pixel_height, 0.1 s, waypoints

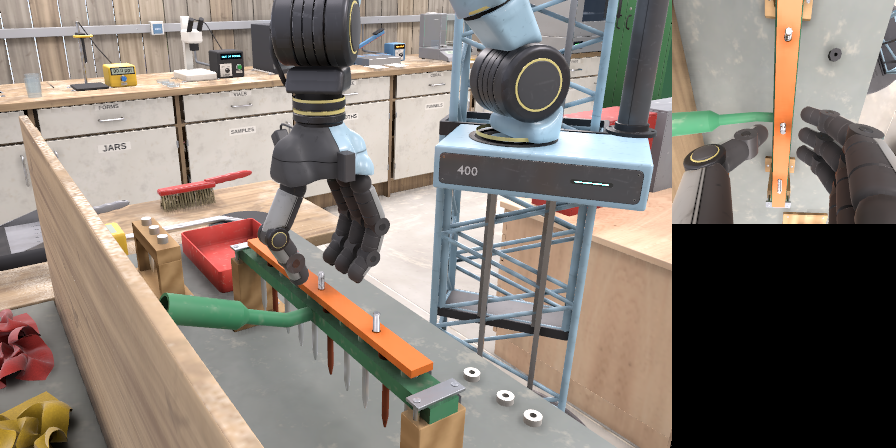R -20 312 678, 0 100 0, 85 0 53, 40, tips 0 -34 175, 30 30 178, 0 30 178, -30 30 178. Camera 495, 0 36 93, 100 1 0

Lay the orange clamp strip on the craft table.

R322281156500501500502t500500501i500501500m500501500r500502500
